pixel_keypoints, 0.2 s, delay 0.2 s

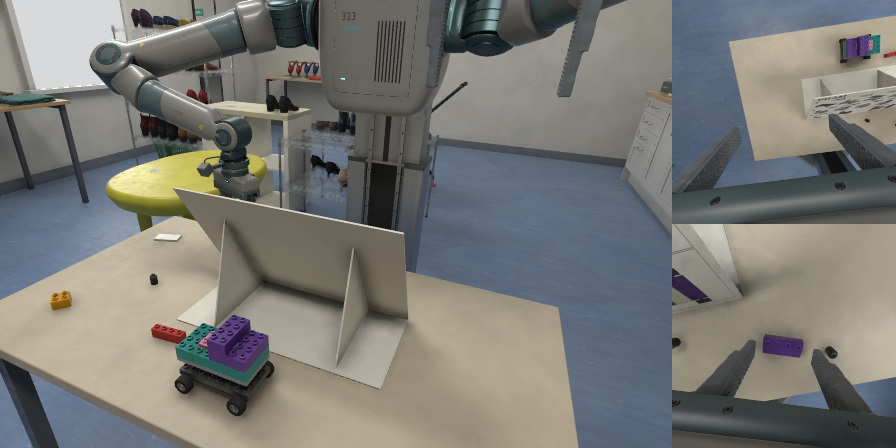R -247 29 1006, -4 91 42, -72 -32 61, 82. L 179 -161 439, -3 91 42, -92 -19 34, 128. Base. Camera 1249, 3 -91 -42

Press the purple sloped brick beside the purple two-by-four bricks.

R401456506416531506394511505 L682116500592279500732291500 B500500500
